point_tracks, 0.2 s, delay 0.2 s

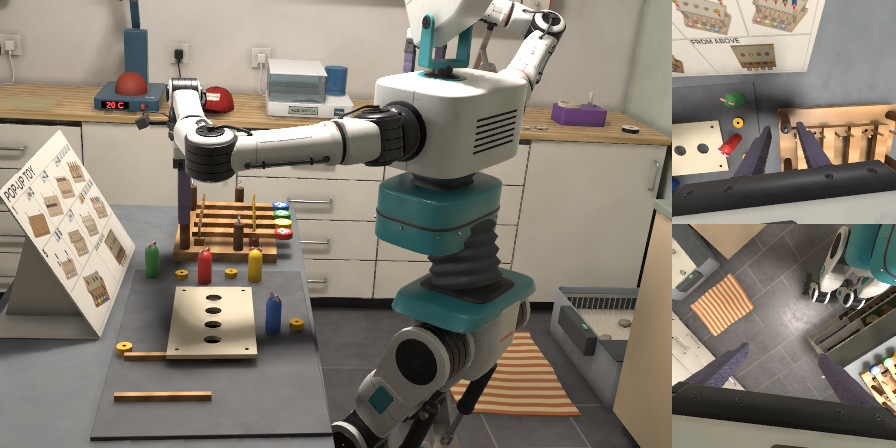R 227 -350 2092, -7 94 35, -63 23 -75, 128. L -324 -23 1687, -7 94 35, -20 -35 91, 47. Base. Camera 693, 7 -94 -35
0: (425.6, 44.8, 2.051)
1: (435.6, 87.9, 2.147)
2: (405.1, 93.8, 2.037)
10: (183.1, 158.2, 1.645)
11: (182.6, 207.2, 1.718)
12: (183.3, 217.9, 1.656)
base: (0.000, 0.000, 0.000)

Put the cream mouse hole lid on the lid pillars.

0: (425.7, 44.8, 2.051)
1: (435.7, 87.9, 2.147)
2: (405.3, 93.8, 2.037)
10: (173.1, 153.0, 1.574)
11: (173.2, 204.3, 1.646)
12: (173.3, 215.3, 1.585)
